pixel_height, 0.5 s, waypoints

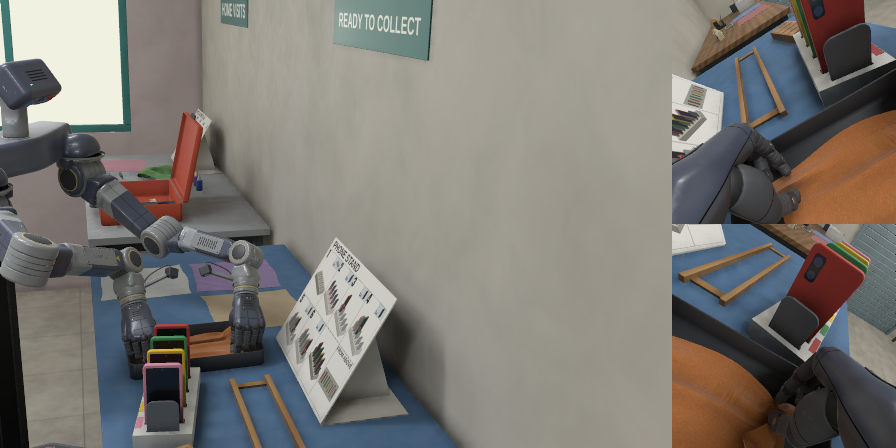R -389 799 1566, 17 98 5, 33 -1 -95, 2, tips 16 33 124, 16 57 126, 6 44 74, -10 40 66, -22 39 59. L -211 801 1629, -16 98 -7, -32 1 95, 7, tips 16 -31 124, 16 -62 125, 6 -43 74, -10 -40 66, -22 -39 60. Base. Camera 820, 1 28 96, 100 -4 0

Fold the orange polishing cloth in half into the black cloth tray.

R153361019500500500498t499507500i501490499m500500500r500500500l500500500 L234352018500500500493t500493500i501510500m500500500r500500500l500500500
